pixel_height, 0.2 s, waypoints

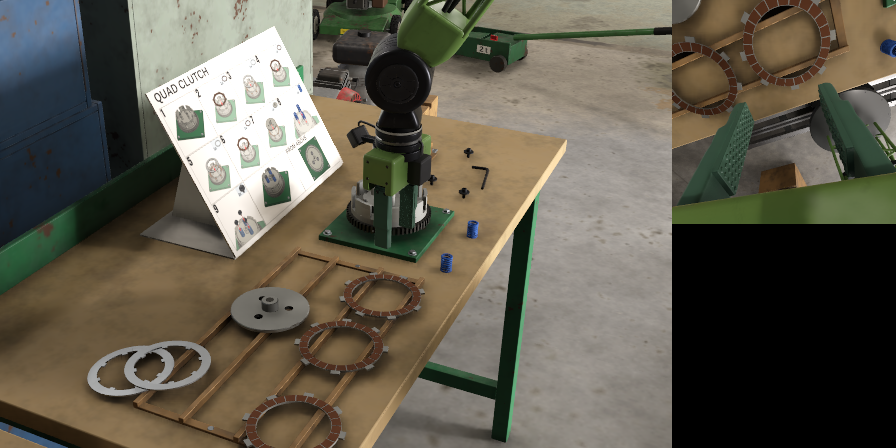R 88 634 1154, 0 100 0, 54 0 84, 60. Base. Camera 765, 0 47 88, 100 -1 0

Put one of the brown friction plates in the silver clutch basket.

R387250092500503501500
